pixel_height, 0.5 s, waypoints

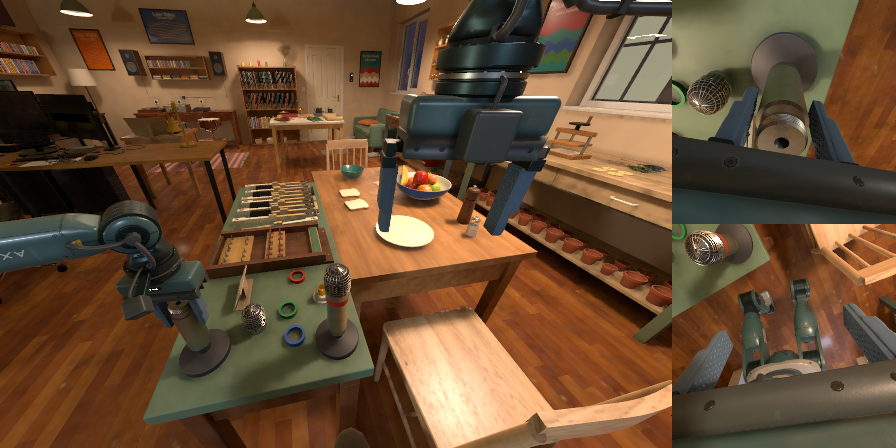R 115 129 213, 0 100 0, 100 0 -6, 110. L -287 380 269, 1 100 1, -99 1 -12, 50. Base. Camera 504, 0 53 85, 100 0 0

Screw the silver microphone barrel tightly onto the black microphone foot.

R438219375 L185317124499362500500 B500500500
